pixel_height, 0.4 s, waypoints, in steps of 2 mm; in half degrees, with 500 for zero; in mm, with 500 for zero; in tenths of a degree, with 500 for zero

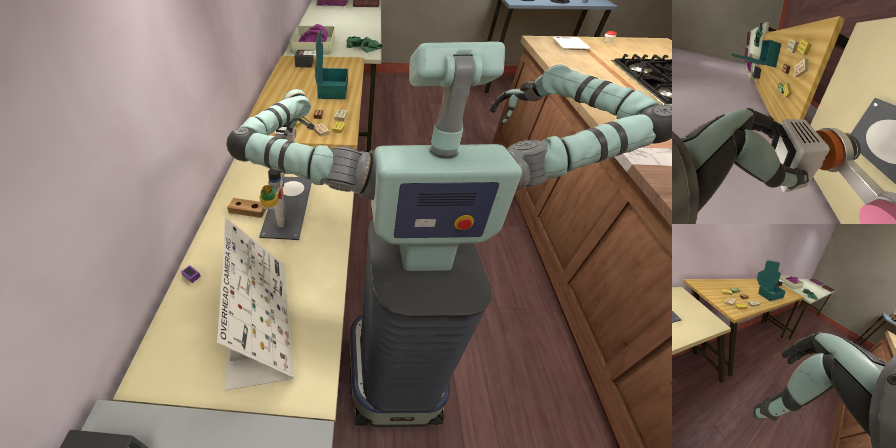R 545 595 1128, -40 91 -5, -13 0 99, 71, tips 13 -3 105, 17 81 105, 3 81 105. L -198 713 1233, -48 88 4, -10 -1 -100, 52, tips 13 -8 104, 18 -73 106, 4 -73 105. Base. Camera 1762, -1 70 71, 100 1 0

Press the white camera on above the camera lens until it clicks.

R497114584500500500501t500500500i500500500m500501500 L286135516500500500485t503458487i499528495m500518497 B500500500
